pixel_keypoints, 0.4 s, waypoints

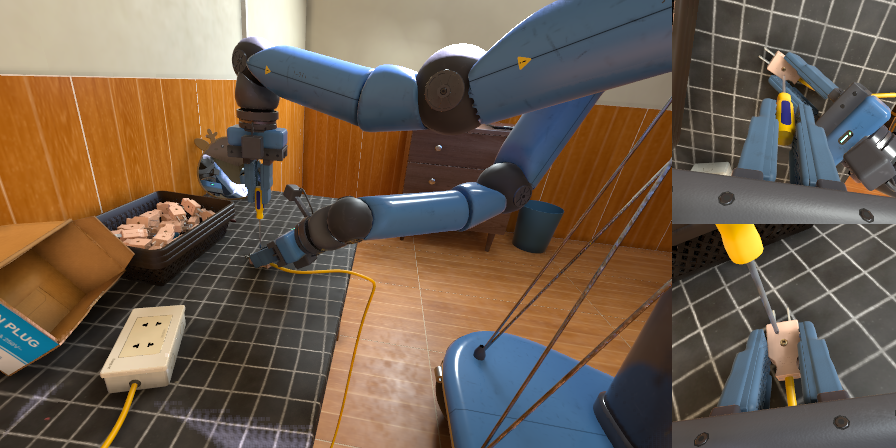R -148 65 667, -76 32 56, 46 -33 82, 25. L -144 -54 616, -7 91 40, 100 9 -1, 15. Camera 879, 7 -91 -40

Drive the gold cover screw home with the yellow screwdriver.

R469521502425550518431544487 L422365505428462506418460505
